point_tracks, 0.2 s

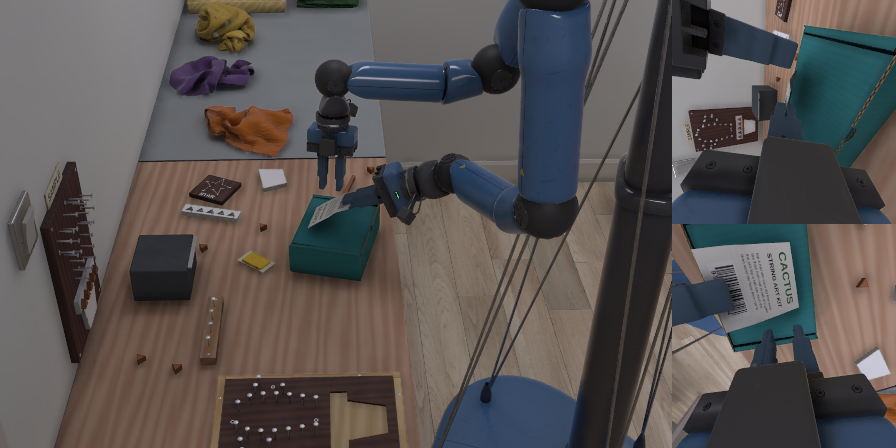R -10 -85 1939, -2 89 46, -97 -13 20, 24. L 28 -46 1877, -89 22 41, 40 80 45, 0. Base. Camera 1173, -1 -82 -58
0: (331.7, 127.2, 1.884)
1: (340.7, 183.0, 1.935)
2: (320.1, 180.4, 1.943)
10: (404.5, 185.6, 1.828)
11: (351.3, 203.8, 1.881)
12: (347.3, 195.7, 1.872)
base: (0.000, 0.000, 0.000)

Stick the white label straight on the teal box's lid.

0: (331.6, 127.3, 1.884)
1: (340.6, 183.0, 1.935)
2: (320.0, 180.4, 1.943)
10: (404.2, 185.7, 1.828)
11: (351.1, 203.9, 1.881)
12: (347.1, 195.8, 1.872)
